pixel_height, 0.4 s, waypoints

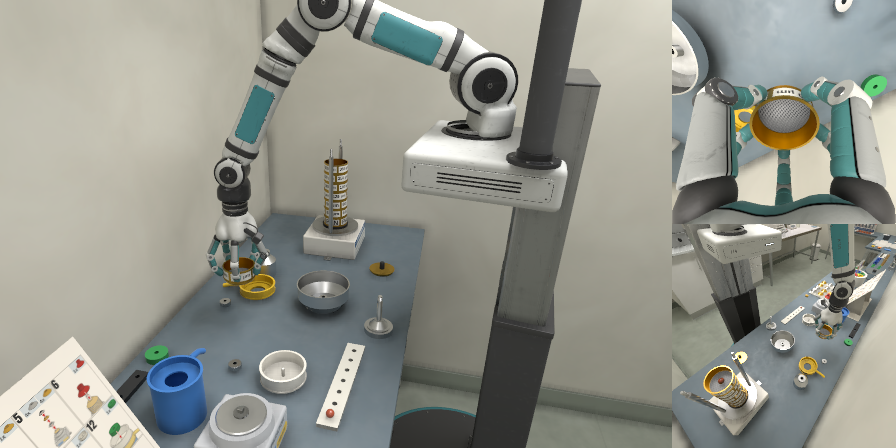R -235 578 1027, -1 100 0, -97 -1 24, 74, tips 0 -44 146, 43 -14 147, 27 37 146, -27 36 146, -42 -14 146. Base. Camera 749, 0 41 91, 100 -1 0

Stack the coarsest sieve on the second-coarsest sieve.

R282231224500500499485t500510497i485505496m490487496r510487496l515505496 B500500500
